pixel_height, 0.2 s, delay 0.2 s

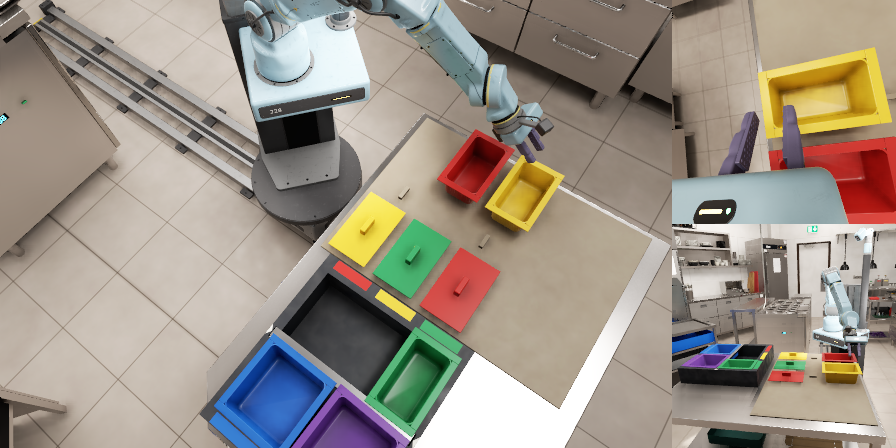R 377 951 632, 57 69 -44, -60 -1 -80, 29. Camera 1081, -5 89 45, 100 6 0

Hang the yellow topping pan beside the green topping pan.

R532154129500500500500
